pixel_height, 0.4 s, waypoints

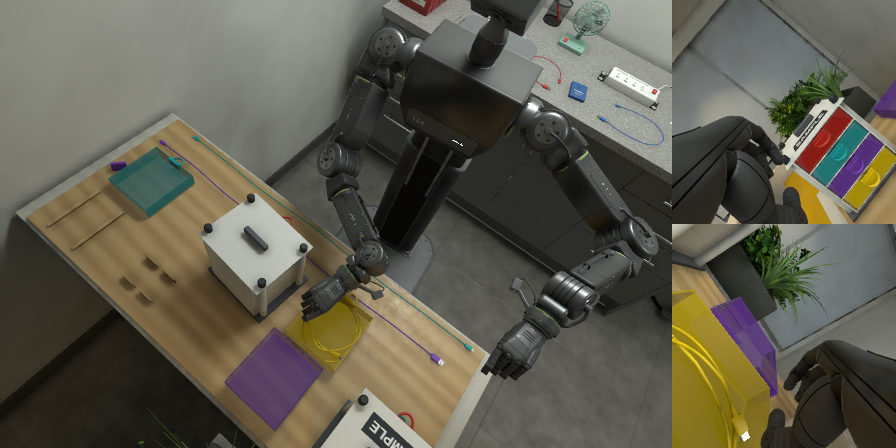R 63 938 305, -52 84 -14, -56 -45 -70, 12, tips 14 22 91, 14 57 92, 5 36 62, -9 34 55, -18 33 50. L 393 753 153, -31 86 -42, 70 50 51, 15, tips 14 -20 90, 14 -59 92, 5 -36 62, -8 -34 55, -18 -33 50. Base. Camera 1010, 12 85 51, 99 -14 0

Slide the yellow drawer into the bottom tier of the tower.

R308311081500500500501t500500500i500500500m500501500r500500500l501500499 L486367257500500499500t500500500i500500500m500500499r500500498l500500498 B500500500
